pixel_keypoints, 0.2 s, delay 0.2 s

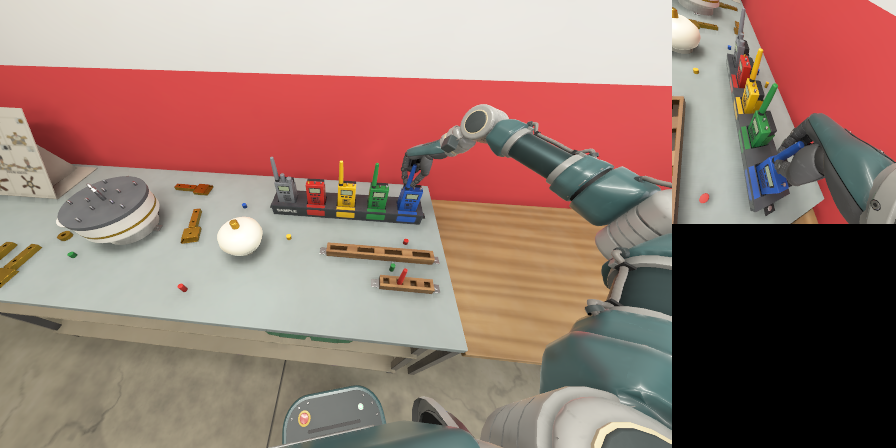R 216 -125 657, -10 72 69, -69 -55 47, 0, tips 13 36 124, 16 57 125, 6 44 68, -10 41 60, -21 40 54. Base. Head -9 50. Camera 1379, 0 -64 -77

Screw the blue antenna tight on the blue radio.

R590380490573440499571433504t508528487i505471485m500500496r500501497l500501498 B500500500
